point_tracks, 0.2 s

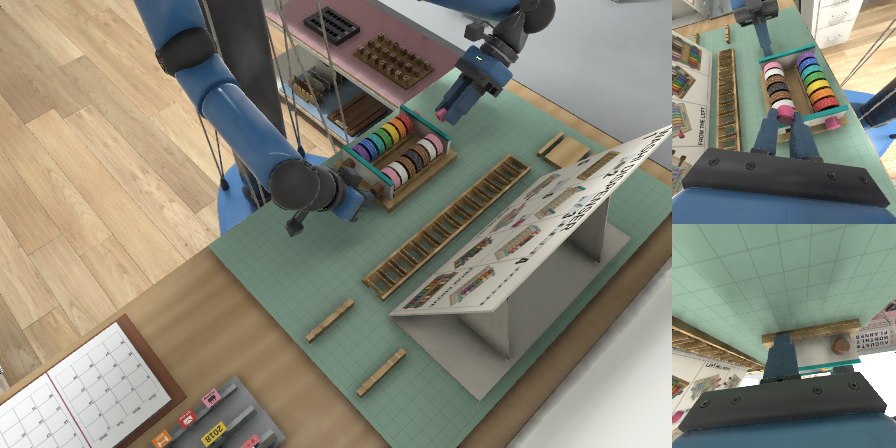R 53 -46 970, 51 5 86, -67 -60 44, 0. L 211 -209 989, -60 74 31, -34 -59 73, 21. Base. Camera 832, -5 -55 -83
0: (329.6, 191.3, 0.867)
1: (367.2, 201.1, 0.965)
2: (359.7, 194.9, 0.974)
10: (490.9, 59.2, 0.951)
11: (441.7, 107.8, 1.003)
12: (452.5, 117.1, 0.974)
base: (0.000, 0.000, 0.000)

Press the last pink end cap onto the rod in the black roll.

0: (329.7, 191.3, 0.867)
1: (367.3, 201.2, 0.965)
2: (359.7, 194.9, 0.974)
10: (495.5, 62.0, 0.979)
11: (448.6, 110.4, 1.013)
12: (454.9, 115.2, 1.000)
